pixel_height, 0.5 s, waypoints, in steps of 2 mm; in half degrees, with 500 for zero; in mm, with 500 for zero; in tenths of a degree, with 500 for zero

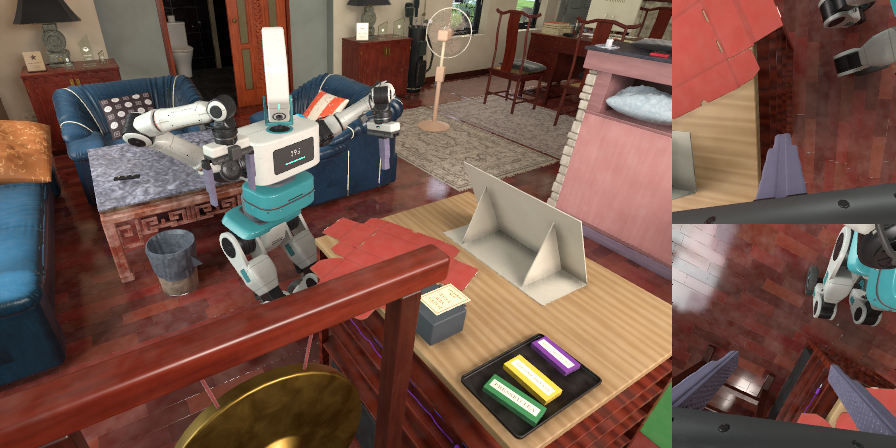R -308 600 1136, 0 100 0, 67 0 74, 128. L 188 664 1481, 11 98 -14, -61 17 78, 0. Base. Camera 1680, 0 53 85, 100 0 0

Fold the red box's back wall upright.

R237235485536519455500 L385165508500500500501 B500500500
